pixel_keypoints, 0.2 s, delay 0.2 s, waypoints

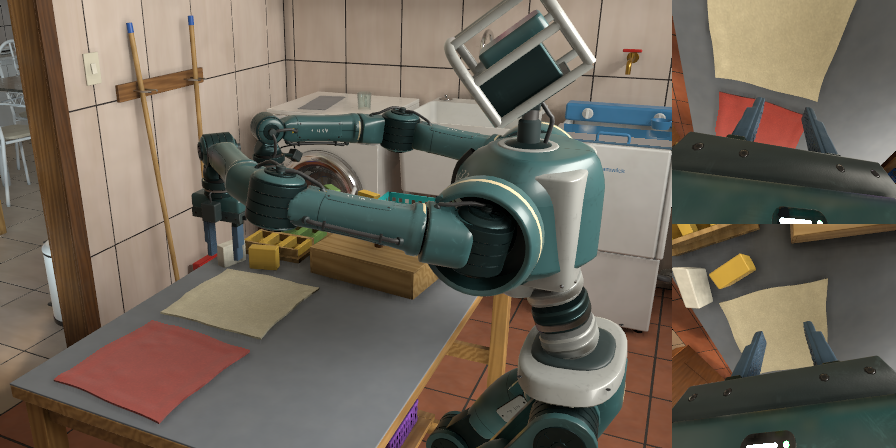R -143 -7 1531, 1 93 36, 90 15 -41, 51. L -221 54 1378, 1 94 35, 90 14 -41, 51. Base. Camera 693, -1 -94 -35

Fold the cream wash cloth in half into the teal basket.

R429436507 L381476508 B500500500
